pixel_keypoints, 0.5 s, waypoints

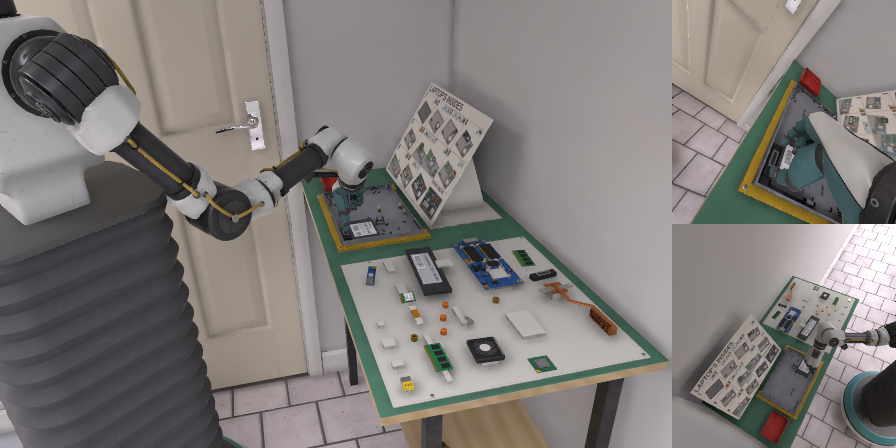R 20 -5 1309, 7 89 46, -16 -44 88, 22, tips 15 21 125, 15 72 125, 6 44 75, -10 40 66, -21 39 59. Base. Camera 642, -7 -89 -46

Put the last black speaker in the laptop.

R509420475514498469512481483t500487500i500513500m500499500r500500500l501500500 B501500500
